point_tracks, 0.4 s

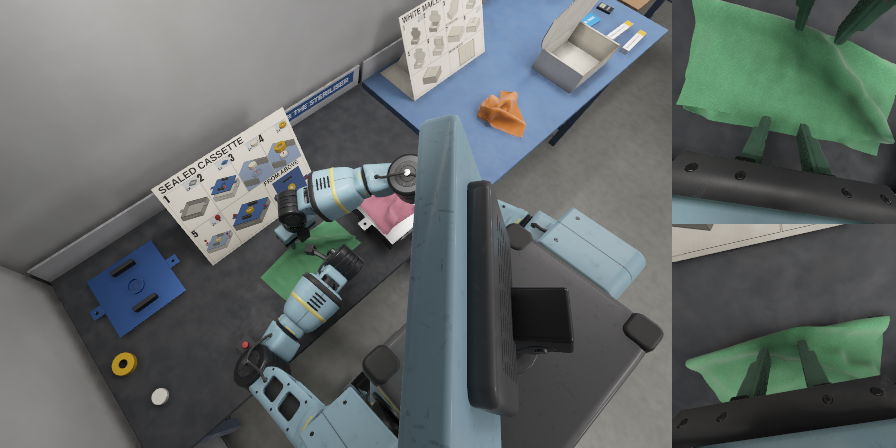R -114 50 1128, 0 44 90, 72 -62 31, 36. L -31 139 1100, -26 21 94, 66 -68 33, 36. Base. Camera 1089, 2 -42 -91
0: (293.7, 221.9, 1.020)
1: (290.6, 245.4, 1.119)
2: (304.3, 233.8, 1.136)
10: (334.8, 265.7, 0.987)
11: (330.6, 263.3, 1.109)
12: (318.1, 276.8, 1.091)
base: (0.000, 0.000, 0.000)

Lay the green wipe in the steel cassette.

0: (293.0, 225.5, 1.040)
1: (290.2, 248.2, 1.139)
2: (303.5, 236.5, 1.157)
10: (335.0, 268.0, 1.003)
11: (330.2, 265.4, 1.125)
12: (318.3, 279.1, 1.106)
